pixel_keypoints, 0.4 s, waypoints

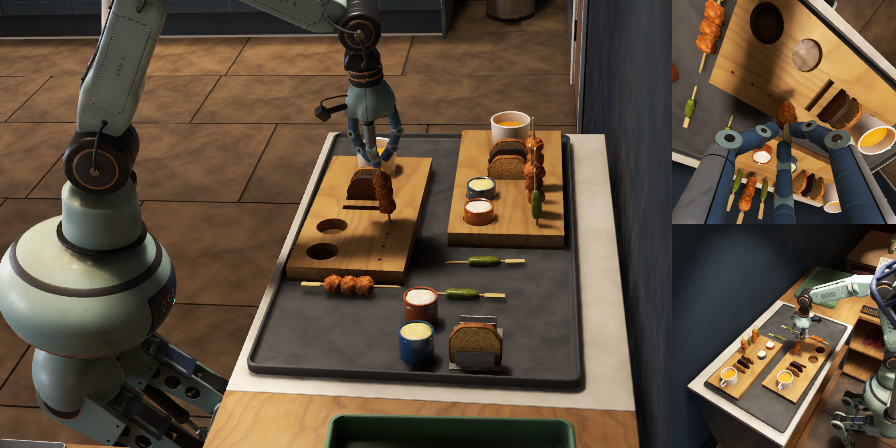R 73 -122 1916, 14 84 53, 13 -54 83, 15, tips 0 -15 147, 14 8 146, -13 8 147. Base. Camera 1837, -7 -87 -50

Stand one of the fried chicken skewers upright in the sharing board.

R532308500540402503540394497t500508500i495497500m508495500 B500500500
